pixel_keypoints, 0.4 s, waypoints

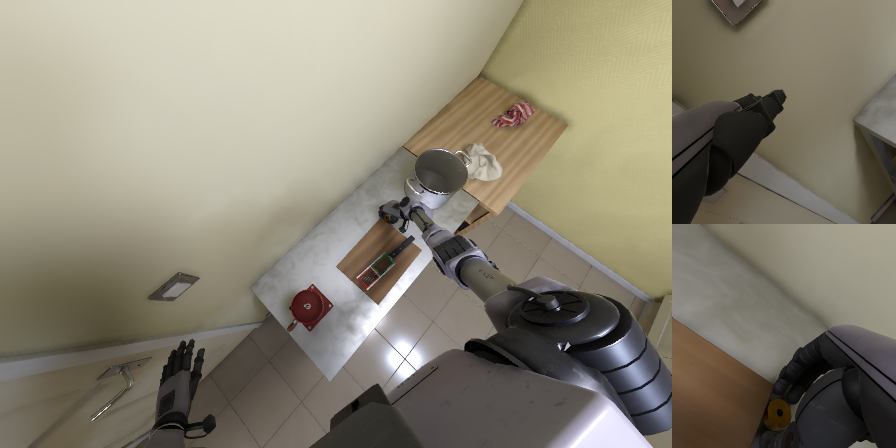R 243 -27 1071, 0 36 93, -71 -65 25, 34, tips 15 22 124, 23 71 125, 5 72 125, -11 40 66, -27 38 59. L -365 422 615, 0 36 93, 53 79 -31, 29, tips 55 -104 74, 30 -143 97, 5 -154 102, -20 -144 97, -44 -119 89. Base. Head -32 69. Camera 1006, 0 -36 -93

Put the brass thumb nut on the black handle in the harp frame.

R555474502553494503546487500t500503500i500497500m500497500r500500500l500500500 L338750500370744498363712502t500500500i500499500m500501500r500500500l499498497 B500500500
